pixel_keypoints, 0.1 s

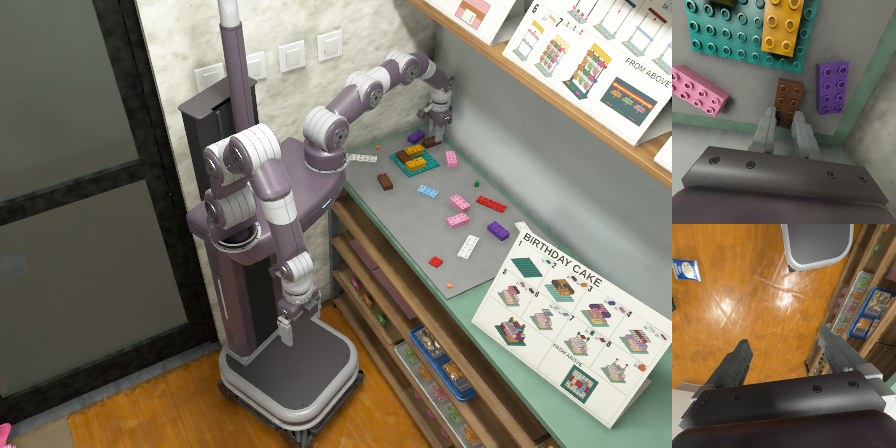R -85 248 1551, 1 71 70, 61 -56 56, 94. L 356 -314 2261, 1 71 71, -47 -62 63, 25. Base. Camera 2231, -2 -71 -70

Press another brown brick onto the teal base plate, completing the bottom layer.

R462604500449673500479628500 L602320495596359494601366497 B500500500
